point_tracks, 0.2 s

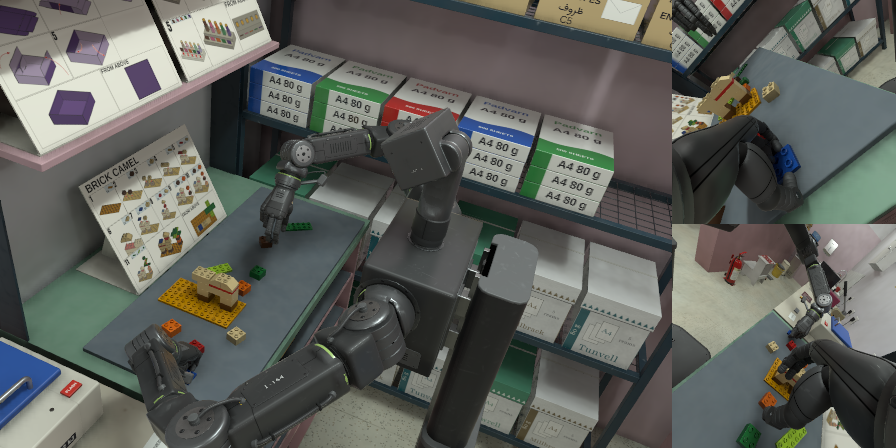R -141 24 1442, -14 82 55, -36 48 -80, 43, tips 12 11 104, 20 67 105, 5 68 105, -8 34 55, -18 33 50. L -321 331 1257, -14 82 56, -37 48 -79, 17, tips 14 -19 90, 14 -60 91, 5 -36 60, -8 -34 54, -18 -33 48. Base. Camera 1024, 14 -82 -56
0: (282.0, 191.1, 1.376)
1: (283.1, 226.5, 1.467)
2: (271.8, 239.2, 1.417)
3: (0.012, 0.011, 0.104)
4: (0.020, 0.067, 0.105)
5: (0.005, 0.068, 0.105)
6: (-0.008, 0.034, 0.055)
7: (-0.018, 0.033, 0.050)
10: (185.3, 337.9, 1.190)
11: (180.1, 383.6, 1.243)
12: (190.1, 371.7, 1.272)
13: (0.014, -0.019, 0.090)
14: (0.014, -0.060, 0.091)
15: (0.005, -0.036, 0.060)
16: (-0.008, -0.034, 0.054)
17: (-0.018, -0.033, 0.048)
base: (0.000, 0.000, 0.000)

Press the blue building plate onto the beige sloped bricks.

0: (281.8, 191.2, 1.375)
1: (283.0, 226.5, 1.467)
2: (271.7, 239.3, 1.416)
4: (0.020, 0.068, 0.105)
5: (0.006, 0.067, 0.105)
10: (185.0, 334.9, 1.185)
11: (180.3, 380.4, 1.238)
12: (189.4, 369.7, 1.265)
13: (0.014, -0.021, 0.090)
14: (0.014, -0.057, 0.091)
15: (0.005, -0.036, 0.059)
16: (-0.009, -0.034, 0.052)
17: (-0.018, -0.033, 0.047)
